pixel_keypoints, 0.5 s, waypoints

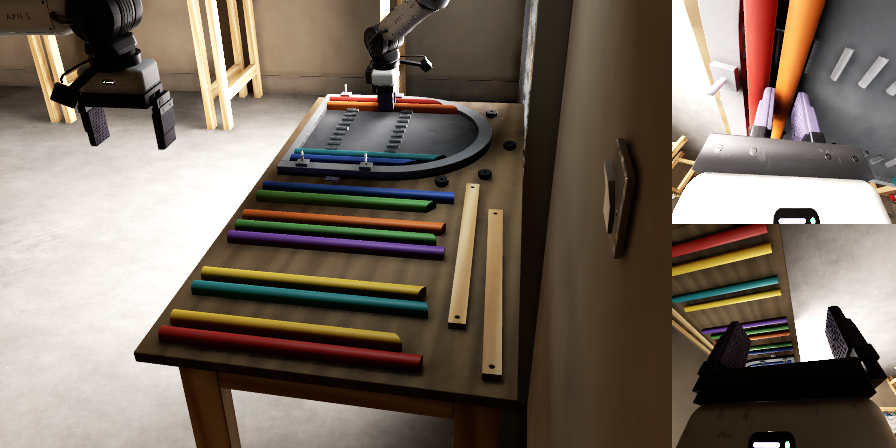R -288 -125 981, 6 86 50, -97 -7 23, 94. L 130 -312 1775, 9 78 62, -22 63 -75, 24. Base. Camera 669, -6 -86 -50

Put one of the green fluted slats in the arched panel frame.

R278241500 L542227467543302466547287470 B500500500
